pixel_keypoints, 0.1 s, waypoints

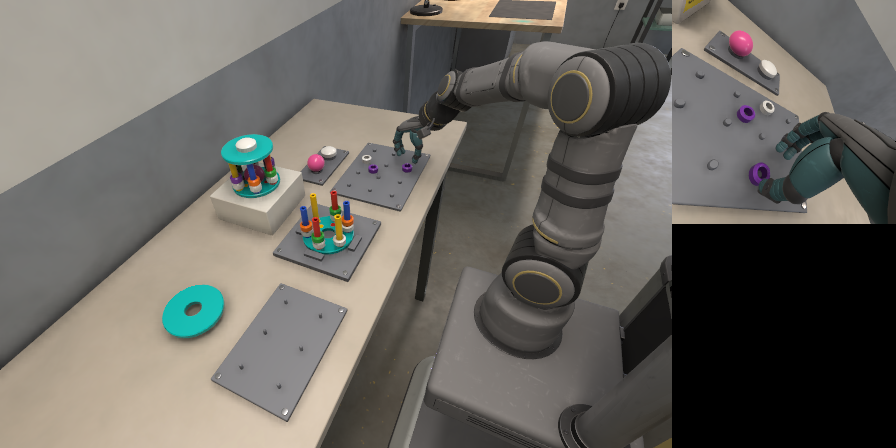R 174 -168 877, 7 73 69, -59 -53 61, 36, tips 13 15 105, 18 63 106, 4 64 105. Base. Camera 545, -7 -73 -68

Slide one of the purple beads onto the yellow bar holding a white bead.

R573333509579409505561393510t500501500i500499500m500499500 B500500500
